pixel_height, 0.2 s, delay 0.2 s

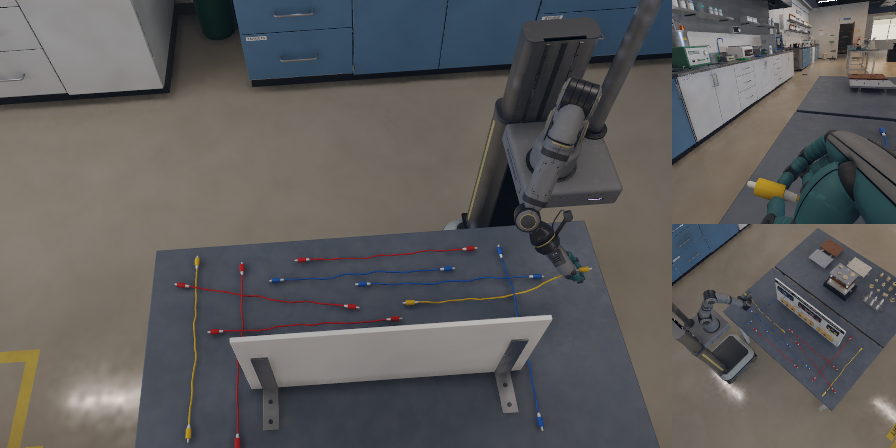R 592 1454 767, 73 68 4, 4 0 -100, 4, tips 14 26 91, 15 46 93, 5 38 52. Base. Camera 1574, -3 84 54, 100 3 0

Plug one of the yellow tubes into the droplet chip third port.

R581272120500500500496t501508497i502491494m500500500 B498462499
